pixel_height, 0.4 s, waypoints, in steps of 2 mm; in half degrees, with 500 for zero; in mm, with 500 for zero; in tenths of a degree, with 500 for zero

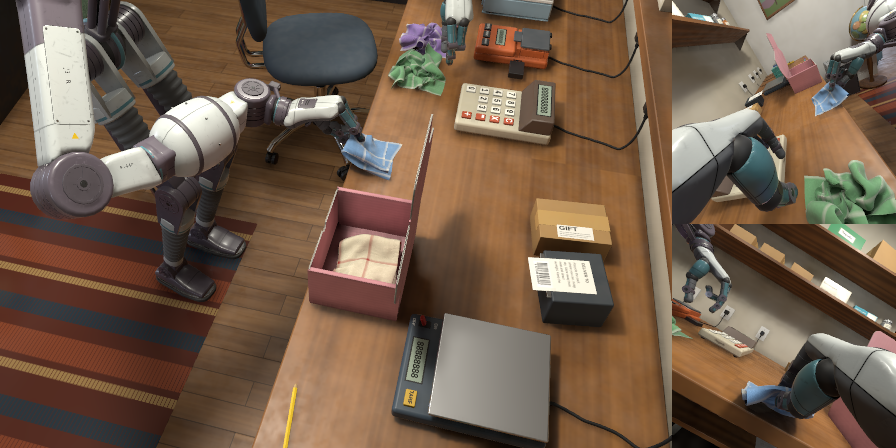R 47 939 1095, 66 74 -9, 72 -67 -17, 0, tips 21 47 154, 26 65 155, 9 54 81. L 286 882 1363, -6 99 -15, -5 15 99, 27, tips 21 -25 153, 22 -91 155, 9 -54 93. Base. Camera 1743, 0 75 66, 100 0 0

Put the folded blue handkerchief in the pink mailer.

R364119434504492522500t502519493i502482493m500502498 L447051431500500500501t500499500i500501500m500500500 B500500500
